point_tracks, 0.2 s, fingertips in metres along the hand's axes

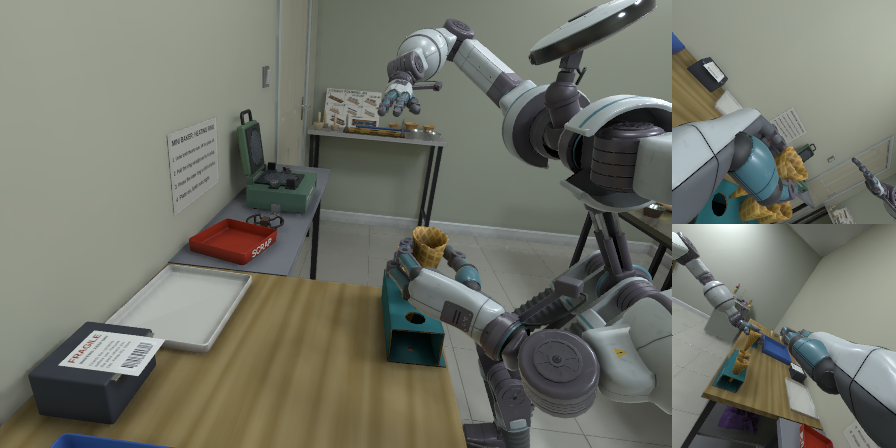R 146 -222 1011, -19 98 0, -25 -5 -97, 35, tips 72 128 92, 38 177 119, 6 190 126. L 152 48 652, 3 -45 89, 100 8 1, 43, tips 21 -26 154, 30 -90 155, 6 -88 154. Base. Camera 494, 7 -92 -39
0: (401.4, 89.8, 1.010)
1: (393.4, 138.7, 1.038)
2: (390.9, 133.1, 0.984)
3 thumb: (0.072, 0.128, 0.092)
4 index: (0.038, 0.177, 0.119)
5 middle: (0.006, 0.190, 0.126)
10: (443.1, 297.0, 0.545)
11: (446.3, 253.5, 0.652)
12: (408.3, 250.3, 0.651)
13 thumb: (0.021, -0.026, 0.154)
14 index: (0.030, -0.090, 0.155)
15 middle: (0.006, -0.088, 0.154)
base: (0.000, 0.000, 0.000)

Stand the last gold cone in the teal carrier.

3 thumb: (0.073, 0.128, 0.092)
10: (440.9, 307.3, 0.551)
11: (440.2, 261.5, 0.658)
12: (411.3, 259.2, 0.658)
13 thumb: (0.023, -0.032, 0.153)
14 index: (0.030, -0.086, 0.154)
15 middle: (0.006, -0.087, 0.154)
